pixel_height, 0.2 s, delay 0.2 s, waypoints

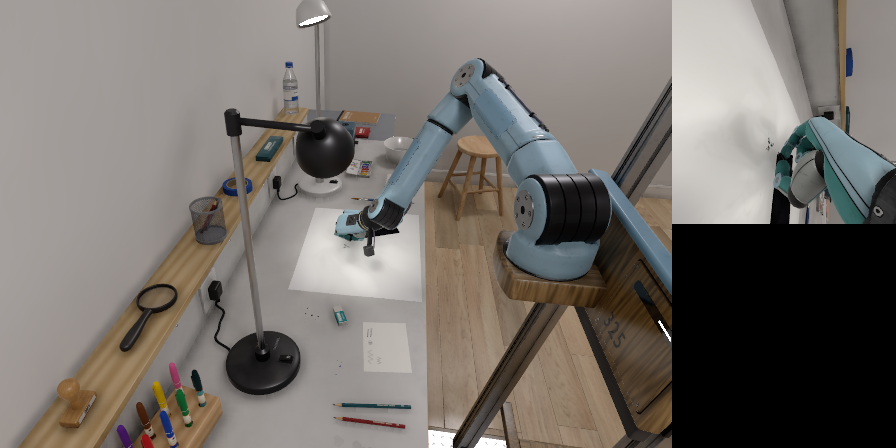R 48 793 1137, 14 82 56, -96 -2 26, 0, tips 17 35 106, 19 54 108, 6 45 63, -10 42 57, -22 41 52. Camera 808, 0 55 84, 100 0 0

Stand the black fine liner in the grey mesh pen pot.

R341215099485515517501t501506497i501495497m500500500r500502499l501499501
